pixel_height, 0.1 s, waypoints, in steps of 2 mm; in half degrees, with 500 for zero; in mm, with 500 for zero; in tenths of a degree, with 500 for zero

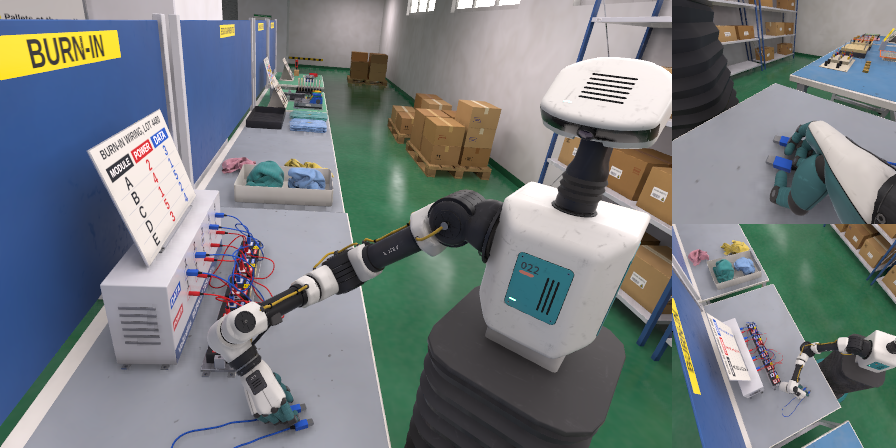R -34 765 615, 54 82 19, 35 -1 -94, 13, tips 17 27 106, 18 67 107, 6 43 74, -10 40 66, -21 39 60. Base. Camera 1619, 3 44 90, 100 -8 0

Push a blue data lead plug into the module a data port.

R292405425502500500501t500500500i500500500m500500500r500500500l500500500 B500500500
